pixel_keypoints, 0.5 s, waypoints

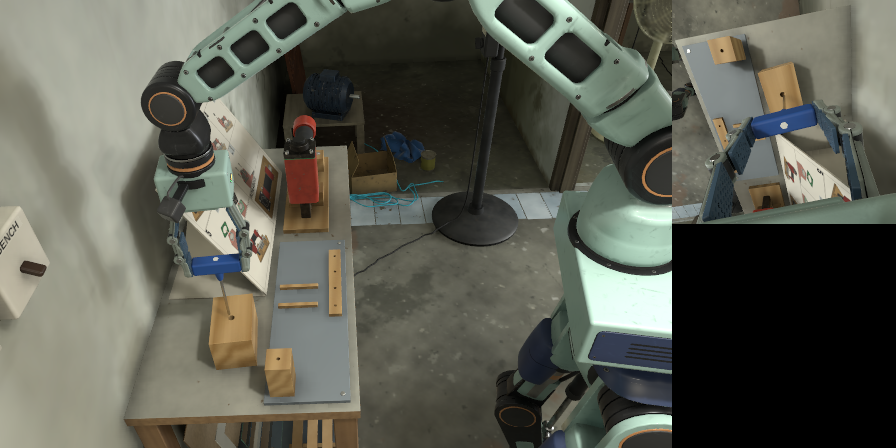R -187 57 850, 4 76 64, -99 10 -5, 75. Base. Camera 783, -4 -77 -64

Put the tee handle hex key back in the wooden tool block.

R369477518410563515356571516 B500500500
